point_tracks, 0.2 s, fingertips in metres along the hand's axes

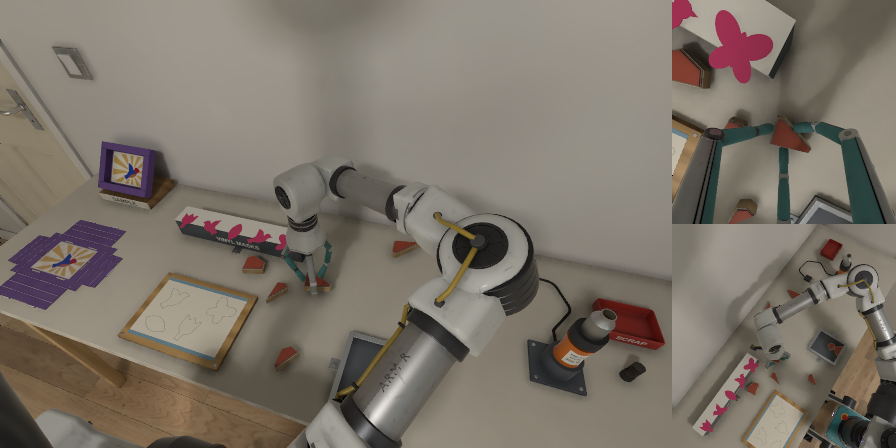R -59 139 835, 4 70 71, 95 20 -26, 34, tips 0 -23 199, 21 11 199, -20 11 199. Base. Camera 721, -4 -70 -71
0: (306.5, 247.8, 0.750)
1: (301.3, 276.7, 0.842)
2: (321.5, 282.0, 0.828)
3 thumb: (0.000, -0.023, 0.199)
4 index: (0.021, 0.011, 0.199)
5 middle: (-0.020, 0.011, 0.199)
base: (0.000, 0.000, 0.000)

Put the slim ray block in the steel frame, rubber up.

0: (310.4, 244.1, 0.722)
1: (307.9, 274.4, 0.814)
2: (322.1, 280.0, 0.800)
3 thumb: (0.000, -0.018, 0.198)
4 index: (0.011, 0.006, 0.197)
5 middle: (-0.012, 0.007, 0.197)
